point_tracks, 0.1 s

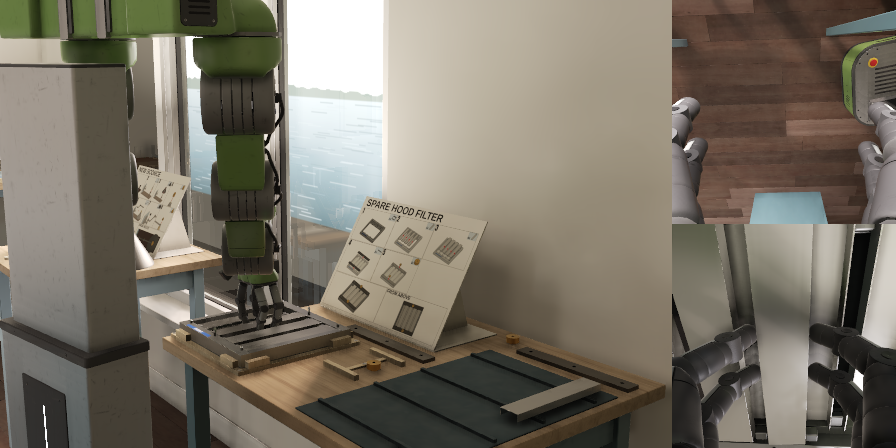R -168 218 1893, 4 99 15, -59 -10 80, 39, tips 18 -28 147, 18 27 147, -18 27 146, -18 -27 146. L -562 75 2044, 0 98 20, 55 17 -82, 126, tips 18 74 147, 18 -74 147, -18 -74 147, -18 74 147. Base. Camera 626, 0 -98 -20
0: (256.3, 268.2, 1.875)
1: (266.1, 323.8, 1.870)
2: (252.4, 318.7, 1.917)
3: (0.018, -0.028, 0.147)
4: (0.018, 0.027, 0.147)
5: (-0.018, 0.027, 0.146)
6: (-0.018, -0.027, 0.146)
10: (97.1, 204.8, 2.020)
11: (110.3, 260.3, 1.984)
12: (90.6, 248.4, 2.104)
13: (0.018, 0.074, 0.147)
14: (0.018, -0.074, 0.147)
15: (-0.018, -0.074, 0.147)
16: (-0.018, 0.074, 0.147)
base: (0.000, 0.000, 0.000)

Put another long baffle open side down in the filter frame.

0: (255.7, 267.2, 1.875)
1: (266.9, 323.3, 1.866)
2: (250.6, 317.2, 1.922)
3: (0.018, -0.036, 0.146)
4: (0.018, 0.035, 0.147)
5: (-0.018, 0.035, 0.146)
6: (-0.018, -0.036, 0.146)
10: (97.1, 204.9, 2.020)
11: (110.3, 260.4, 1.984)
12: (90.6, 248.4, 2.104)
